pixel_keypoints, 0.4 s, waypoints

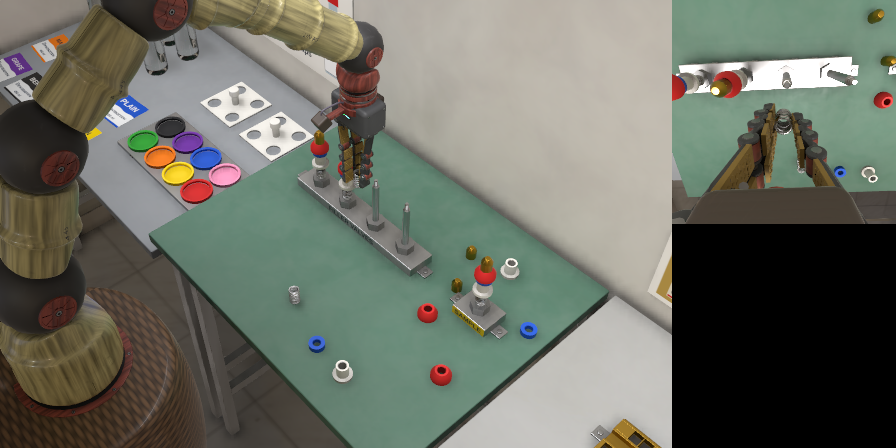R 42 -94 1489, 2 69 73, 65 55 -53, 19. Base. Camera 1203, -3 -69 -73

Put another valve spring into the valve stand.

R540328502537400499543407505
